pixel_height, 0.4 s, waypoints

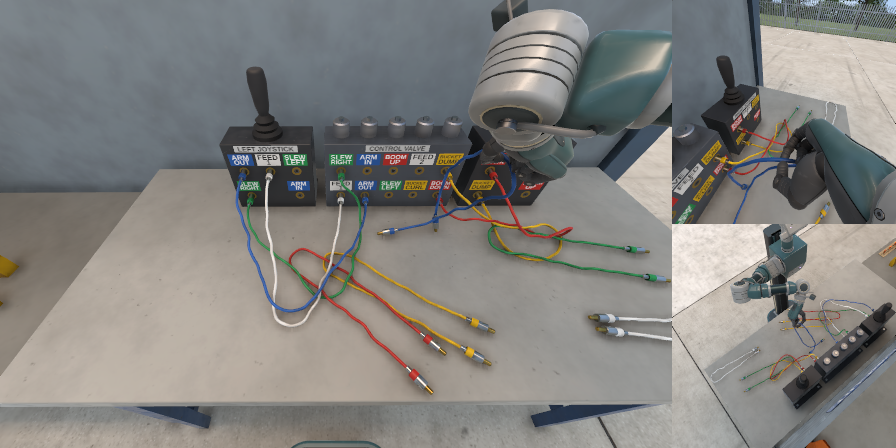R 261 242 355, -1 86 51, 100 2 0, 0, tips 19 36 106, 19 52 108, 6 45 63, -11 43 56, -22 42 51. Base. Head 0 47. Camera 519, 0 73 68, 100 0 0

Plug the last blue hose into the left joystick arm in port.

R530233165489509500500t500514492i502486491m500500501r500500500l501500501 B500500500
